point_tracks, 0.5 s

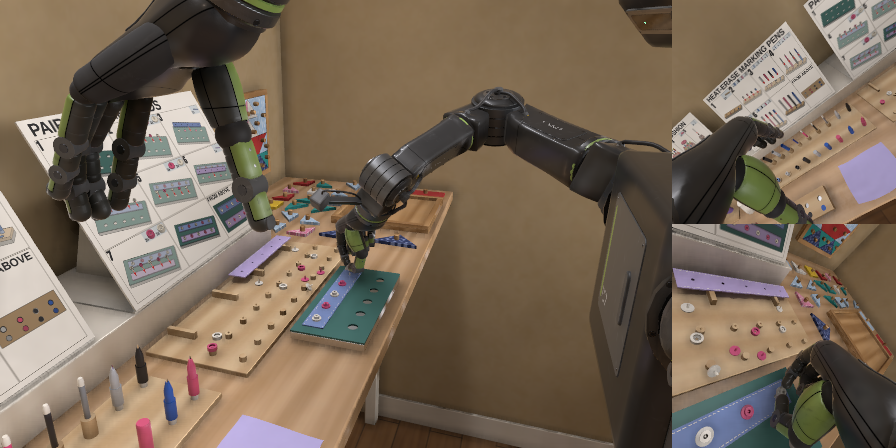R 27 84 959, 0 94 34, -34 -32 89, 2, tips 18 33 107, 18 57 108, 7 44 66, -10 42 59, -21 40 54. L -104 -13 352, 0 94 34, 94 11 -31, 96, tips 15 12 123, 21 -106 124, 4 -106 125, -13 -107 122, -28 -104 102. Base. Camera 435, 0 -94 -34
0: (350.4, 206.7, 0.919)
1: (352.0, 271.3, 0.950)
2: (347.6, 266.5, 0.969)
3: (0.018, 0.033, 0.107)
4: (0.018, 0.057, 0.108)
5: (0.007, 0.044, 0.066)
6: (-0.010, 0.042, 0.059)
7: (-0.021, 0.040, 0.054)
10: (158.9, 11.5, 0.311)
11: (257.5, 212.6, 0.334)
12: (110.6, 195.6, 0.370)
13: (0.015, 0.012, 0.123)
14: (0.021, -0.106, 0.124)
15: (0.004, -0.106, 0.125)
16: (-0.013, -0.107, 0.122)
17: (-0.028, -0.104, 0.102)
base: (0.000, 0.000, 0.000)

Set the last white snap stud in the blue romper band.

0: (350.5, 209.4, 0.920)
1: (351.8, 273.6, 0.952)
2: (347.9, 269.2, 0.970)
3: (0.018, 0.036, 0.105)
4: (0.019, 0.053, 0.107)
6: (-0.010, 0.042, 0.058)
10: (158.8, 11.4, 0.310)
11: (257.6, 212.6, 0.334)
12: (110.7, 195.6, 0.370)
